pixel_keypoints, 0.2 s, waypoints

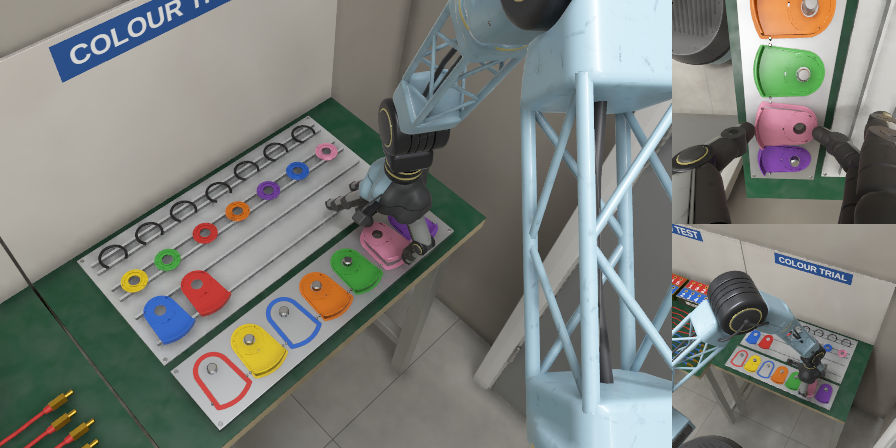R 92 19 1112, -6 58 82, -68 -62 39, 77, tips 0 -51 176, 30 113 166, 0 49 178, -30 114 166. Camera 951, 6 -58 -81

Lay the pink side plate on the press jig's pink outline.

R559458506567541508534499503t500503500i500505497m500494499r500503497
